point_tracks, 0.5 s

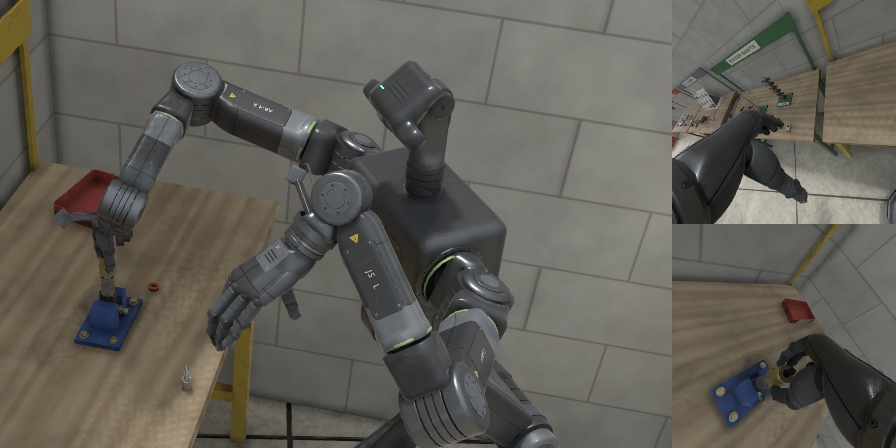R -436 68 1936, -9 81 58, -35 -57 74, 30, tips 15 24 125, 23 69 125, 6 69 125, -10 41 63, -21 39 57. L -110 133 1389, -9 81 59, 90 -19 40, 96, tips 15 12 123, 21 -106 124, 4 -106 125, -13 -107 122, -28 -104 102. Base. Camera 1381, 10 -81 -58
0: (103.7, 206.8, 1.867)
1: (108.5, 266.4, 1.918)
2: (103.7, 250.9, 1.955)
3: (0.015, 0.024, 0.125)
4: (0.023, 0.069, 0.125)
5: (0.006, 0.069, 0.125)
6: (-0.010, 0.041, 0.063)
7: (-0.021, 0.039, 0.057)
10: (258.5, 251.2, 1.319)
11: (293.1, 311.1, 1.412)
12: (214.1, 330.3, 1.366)
13: (0.015, 0.012, 0.123)
14: (0.021, -0.106, 0.124)
15: (0.004, -0.106, 0.125)
16: (-0.013, -0.107, 0.122)
17: (-0.028, -0.104, 0.102)
base: (0.000, 0.000, 0.000)

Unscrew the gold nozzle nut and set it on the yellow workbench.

0: (103.8, 206.1, 1.866)
1: (94.6, 262.7, 1.920)
2: (117.0, 252.9, 1.951)
4: (0.023, 0.069, 0.126)
5: (0.007, 0.069, 0.125)
6: (-0.010, 0.041, 0.066)
7: (-0.021, 0.039, 0.059)
10: (259.2, 250.7, 1.319)
11: (293.6, 310.7, 1.412)
12: (214.6, 329.7, 1.366)
